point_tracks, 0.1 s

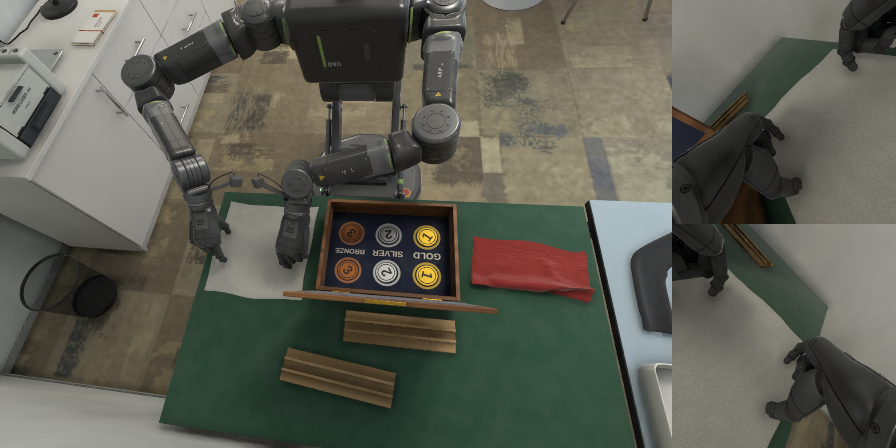R -296 56 927, 12 43 90, 2 90 -43, 44, tips 15 7 124, 15 87 125, 6 43 75, -10 41 66, -22 39 60. L -107 71 896, 11 43 90, 32 -87 37, 43, tips 15 -7 124, 15 -87 125, 6 -44 75, -10 -40 66, -21 -39 60. Base. Camera 835, -11 -43 -89
0: (204.2, 224.8, 0.819)
1: (226.0, 232.9, 0.941)
2: (223.3, 254.9, 0.913)
3: (0.015, 0.007, 0.124)
4: (0.015, 0.087, 0.125)
5: (0.006, 0.043, 0.075)
6: (-0.010, 0.041, 0.066)
7: (-0.022, 0.039, 0.060)
10: (282.1, 231.7, 0.788)
11: (298.0, 239.5, 0.908)
12: (289.2, 261.5, 0.884)
13: (0.015, -0.007, 0.124)
14: (0.015, -0.087, 0.125)
15: (0.006, -0.044, 0.075)
16: (-0.010, -0.040, 0.066)
17: (-0.021, -0.039, 0.060)
base: (0.000, 0.000, 0.000)

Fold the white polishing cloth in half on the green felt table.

0: (205.0, 225.4, 0.823)
1: (226.6, 233.4, 0.945)
2: (223.9, 255.3, 0.917)
3: (0.015, 0.006, 0.124)
4: (0.015, 0.087, 0.126)
5: (0.005, 0.043, 0.074)
10: (282.7, 232.4, 0.793)
11: (298.3, 240.1, 0.913)
12: (289.6, 262.1, 0.889)
15: (0.006, -0.043, 0.075)
16: (-0.010, -0.040, 0.067)
